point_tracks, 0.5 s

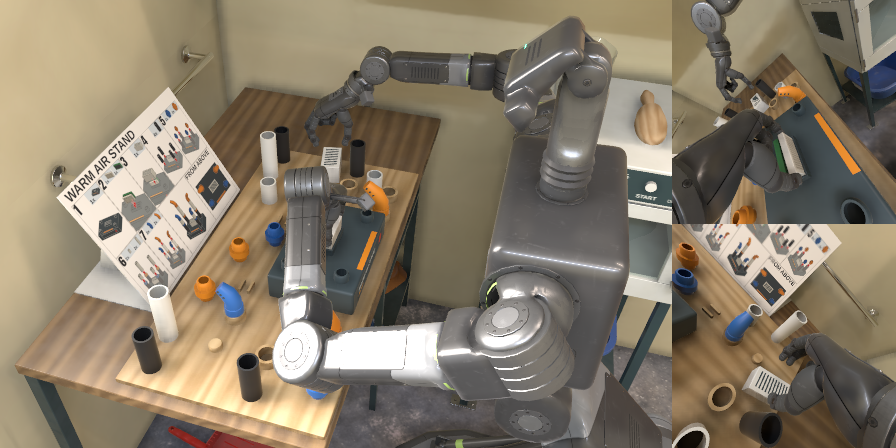R -13 -202 1590, 0 75 66, -100 -5 5, 53, tips 15 13 124, 23 81 125, 6 81 125, -10 40 66, -21 39 60. L -4 6 1344, 0 71 71, -29 68 -68, 44, tips 15 -7 124, 15 -86 126, 6 -45 63, -11 -42 56, -22 -42 51. Base. Camera 1009, 0 -76 -65
0: (329.3, 95.5, 1.511)
1: (344.6, 139.9, 1.588)
2: (314.3, 138.7, 1.592)
3: (0.015, 0.013, 0.124)
4: (0.023, 0.081, 0.125)
5: (0.006, 0.081, 0.125)
6: (-0.010, 0.040, 0.066)
7: (-0.021, 0.039, 0.060)
10: (332.6, 181.8, 1.259)
11: (328.3, 236.8, 1.322)
12: (337.4, 215.6, 1.365)
13: (0.015, -0.007, 0.124)
14: (0.015, -0.086, 0.126)
15: (0.006, -0.045, 0.063)
16: (-0.011, -0.042, 0.056)
17: (-0.022, -0.042, 0.051)
base: (0.000, 0.000, 0.000)

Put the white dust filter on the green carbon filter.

0: (329.3, 95.5, 1.511)
1: (344.8, 139.9, 1.588)
2: (314.2, 138.6, 1.592)
3: (0.015, 0.012, 0.124)
4: (0.023, 0.082, 0.125)
10: (331.8, 181.2, 1.274)
11: (328.9, 235.7, 1.334)
12: (335.8, 220.8, 1.370)
13: (0.017, -0.032, 0.122)
14: (0.017, -0.060, 0.123)
15: (0.006, -0.044, 0.063)
